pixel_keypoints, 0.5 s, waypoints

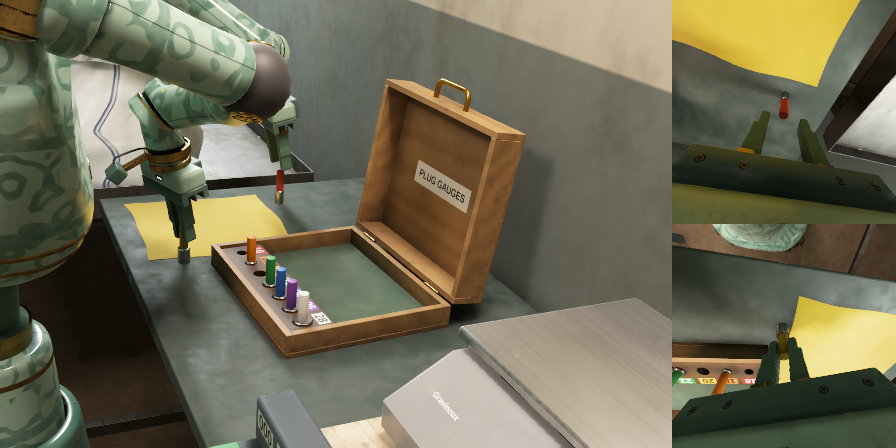R -240 12 1362, 8 86 51, -69 -32 65, 13. L -104 -121 1615, 11 88 47, -44 -38 82, 40. Base. Camera 1426, 7 -92 -39

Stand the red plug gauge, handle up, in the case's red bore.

R345378484360486487354480481 L434313500 B500500500
